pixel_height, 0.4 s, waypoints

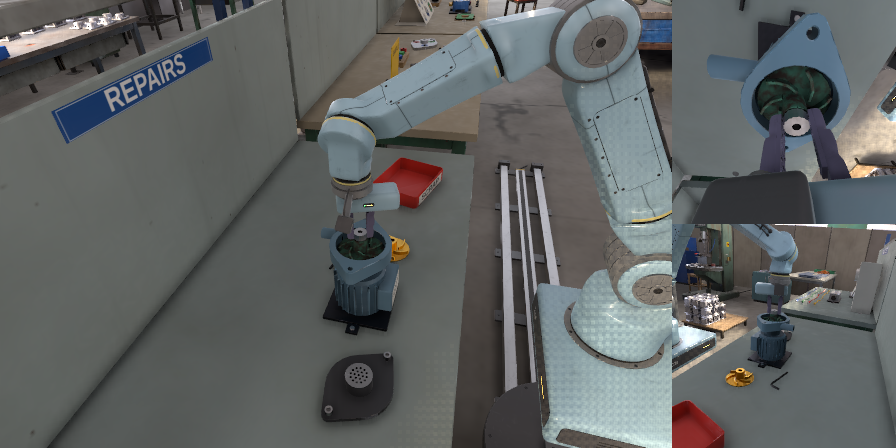R 6 462 582, 0 100 0, 100 0 6, 23. Camera 648, -3 61 79, 100 6 0

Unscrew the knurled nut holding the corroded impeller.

R357234186500397500492
